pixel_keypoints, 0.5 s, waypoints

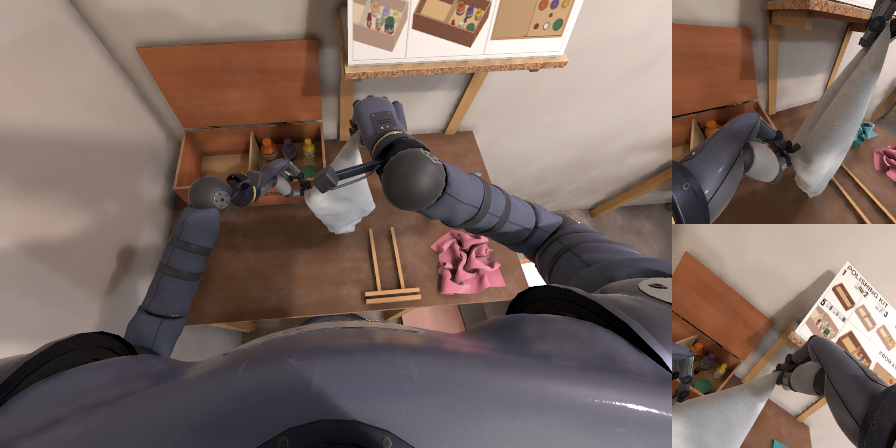R 44 -165 512, -8 -6 99, -16 -98 -8, 0, tips 16 45 125, 25 50 126, 6 50 125, -10 42 56, -22 41 51. L -70 -82 651, 67 34 66, -12 93 -36, 0, tips 15 -39 122, 25 -47 125, 6 -46 125, -10 -42 57, -22 -42 52. Base. Head -6 66. Camera 782, 0 -41 -91

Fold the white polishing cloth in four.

R536334499523375499522358499t506548469i491476487m498479485r500500500l500500500 L427410500468464489471430511t500521503i499473501m500471501r500502509l500501506 B500500500
